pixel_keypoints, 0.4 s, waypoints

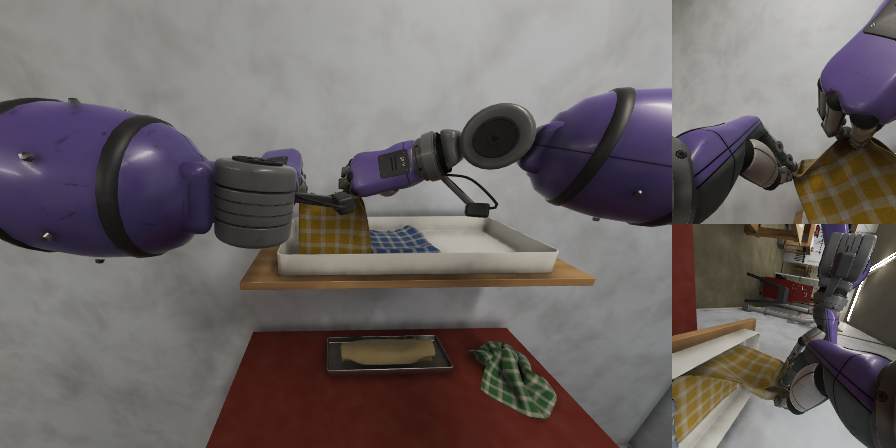R 37 -56 420, -26 10 96, -96 10 -27, 0, tips 15 39 125, 22 52 126, 3 50 126, -12 47 122. L -71 -56 421, 0 33 94, 15 93 -33, 0, tips 14 -41 124, 26 -47 125, 5 -46 125, -13 -46 121. Base. Head 0 20. Camera 622, 0 -94 -34

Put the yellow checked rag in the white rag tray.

R531450881522489772514490778t503523491i497484493m501492496r500500500 L469429924474495768473485784t504479491i493512495m500505497r500500500 B500500500
